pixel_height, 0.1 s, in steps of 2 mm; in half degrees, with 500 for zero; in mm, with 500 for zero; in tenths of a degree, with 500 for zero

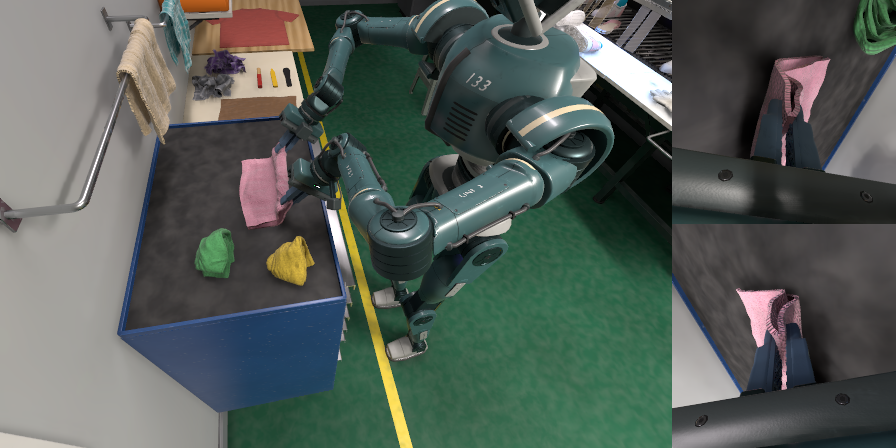R -128 623 747, -62 75 -22, 75 65 14, 6. L -92 619 552, -66 75 -2, -74 -65 -15, 6. Base. Camera 1639, 3 79 62, 100 -4 0

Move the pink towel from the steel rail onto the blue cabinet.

R284151503500500498499 L291203505499500498499
